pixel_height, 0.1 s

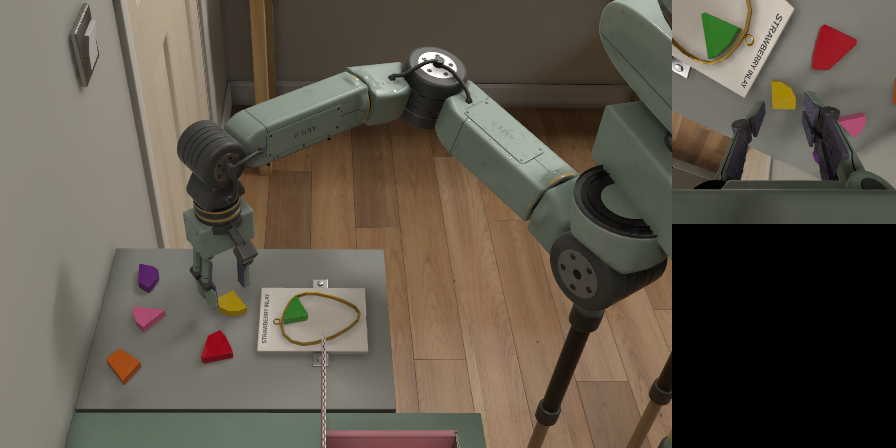R -146 892 809, 0 100 0, -82 0 -58, 48. Base. Camera 942, 1 69 73, 100 -2 0

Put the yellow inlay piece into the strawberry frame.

R225287039500500500500
